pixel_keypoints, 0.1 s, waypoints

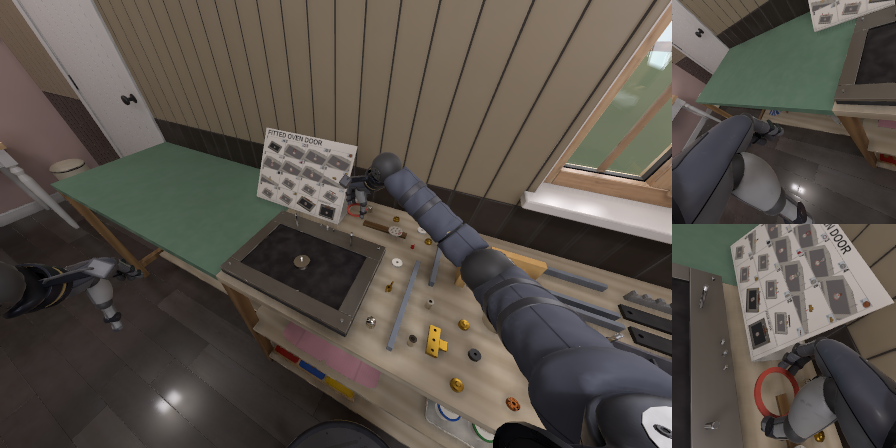R 69 -53 744, 0 74 67, -39 -62 69, 60, tips 16 9 124, 24 84 126, 6 83 125, -10 42 56, -22 42 51. L -424 149 454, 0 74 67, 33 64 -70, 96, tips 15 12 123, 21 -106 124, 4 -106 125, -13 -107 122, -28 -104 102. Base. Head -10 42. Camera 600, 0 -74 -67

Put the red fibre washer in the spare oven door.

R508433458511491467502474457t501516499i499493500m500491498r500500500l501499500 L247552501281648500300574501 B500500500
